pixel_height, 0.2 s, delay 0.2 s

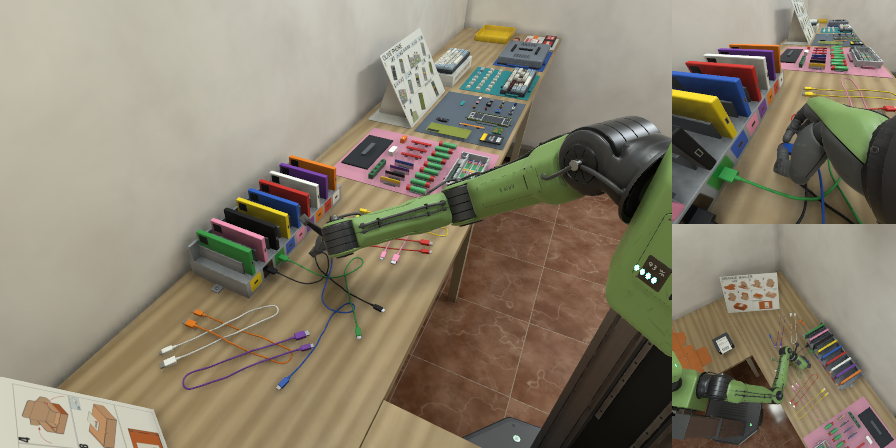R -67 742 820, -51 83 23, 48 5 88, 5, tips 18 33 107, 18 59 109, 7 45 62, -10 44 56. Base. Camera 789, -2 63 78, 100 2 0

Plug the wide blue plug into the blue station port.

R347259042502489496495t502517490i504484490m500500500r500500500 B500500500
